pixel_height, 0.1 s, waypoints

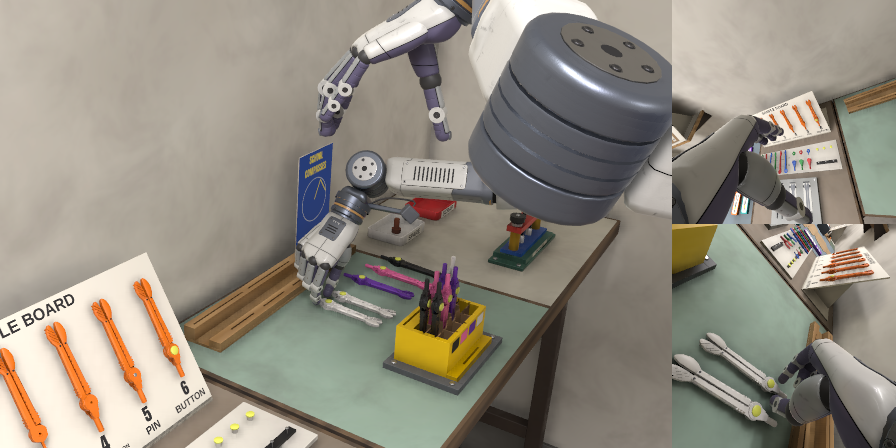R -1 621 1155, -14 99 10, -56 0 -83, 8, tips 15 30 124, 16 63 125, 6 43 74, -10 40 66, -21 39 60. L 61 211 769, 0 100 0, 98 0 -18, 96, tips 15 12 123, 21 -106 124, 4 -106 125, -13 -107 122, -28 -104 102. Base. Camera 643, 1 39 92, 100 -4 0

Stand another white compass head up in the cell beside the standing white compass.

R321297014500499501501t500500500i500500500m500500500r500500499l500499499 L386125432 B500500500
